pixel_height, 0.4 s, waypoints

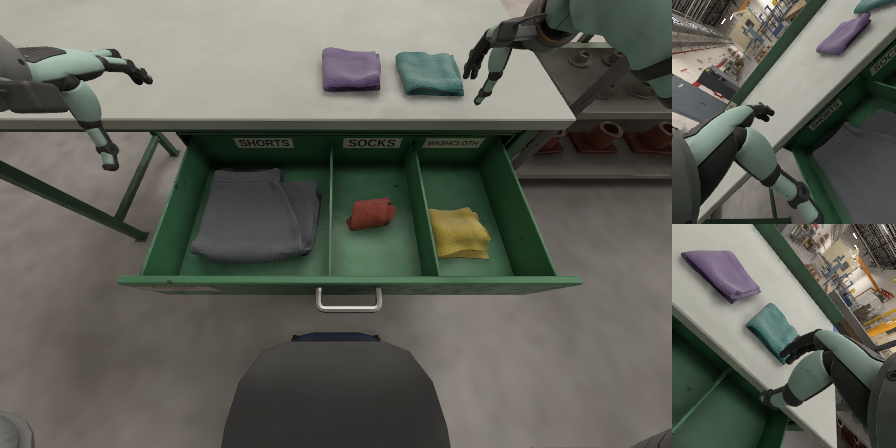R 246 254 391, 0 100 3, 0 -3 100, 53, tips 13 7 104, 18 72 105, 3 72 105. L -266 214 245, 0 100 9, 2 9 -100, 81, tips 13 31 89, 18 -110 90, 3 -110 91. Base. Head 0 45. Camera 550, 0 91 42, 100 0 0

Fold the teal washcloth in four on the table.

R436046282500500500499t500500500i500500500m500500500 L134124336500500500500t499501500i500500500m500500500 B500500500
